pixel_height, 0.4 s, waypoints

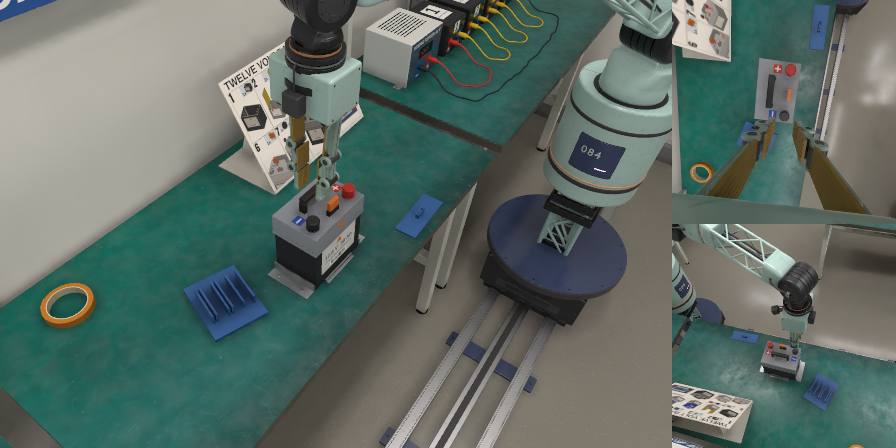R -20 643 726, -1 100 0, 80 1 -59, 37. Base. Camera 932, 3 72 69, 100 -3 0

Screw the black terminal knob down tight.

R313175298501500499500 B500500500
